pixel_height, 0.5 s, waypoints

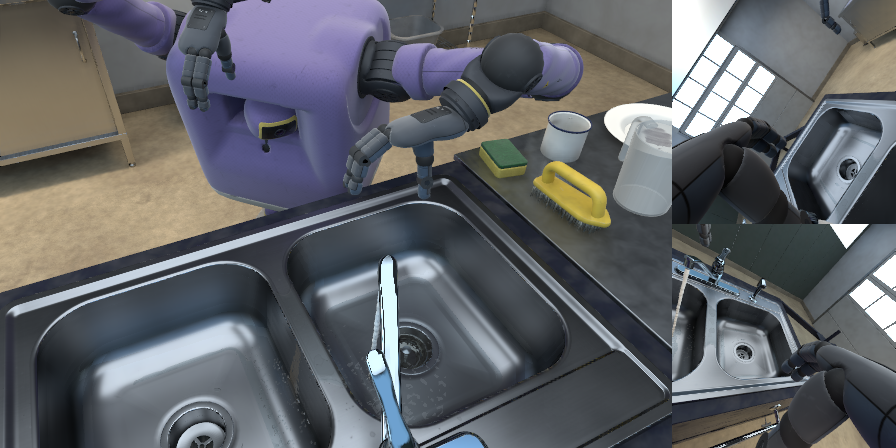R -194 391 769, 0 100 0, -34 0 -94, 83, tips 17 -11 104, 26 92 107, 7 92 107. L 69 403 525, -25 92 -30, 92 32 22, 83, tips 17 11 104, 26 -92 107, 7 -92 107. Camera 1027, 0 67 75, 100 0 0

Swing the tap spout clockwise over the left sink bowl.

done
